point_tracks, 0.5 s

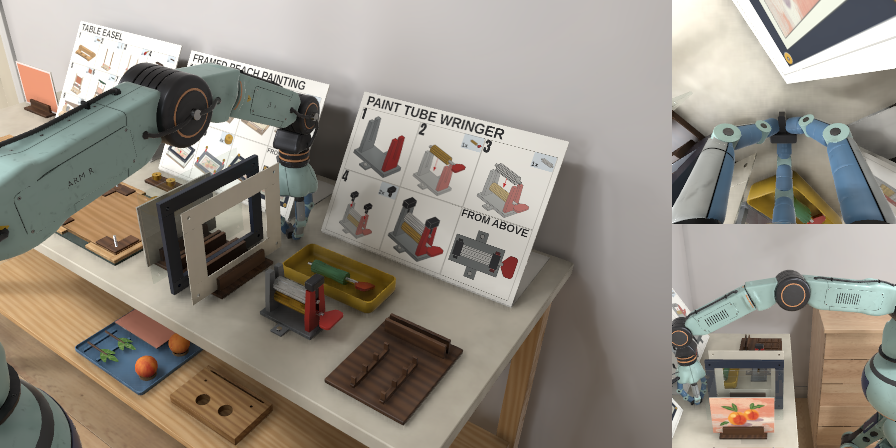R -88 10 1291, -4 88 48, 98 12 -14, 14, tips 0 -14 145, 12 4 144, -16 9 146. Base. Camera 697, 0 -85 -52
0: (292.9, 175.0, 1.234)
1: (284.5, 227.0, 1.293)
2: (300.4, 229.0, 1.289)
3: (0.000, -0.014, 0.145)
4: (0.012, 0.004, 0.144)
5: (-0.016, 0.009, 0.146)
base: (0.000, 0.000, 0.000)

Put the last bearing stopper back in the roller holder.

0: (293.0, 174.8, 1.234)
1: (284.0, 226.8, 1.293)
2: (301.1, 228.9, 1.289)
3: (0.000, 0.009, 0.130)
4: (-0.017, -0.006, 0.124)
5: (0.018, -0.012, 0.118)
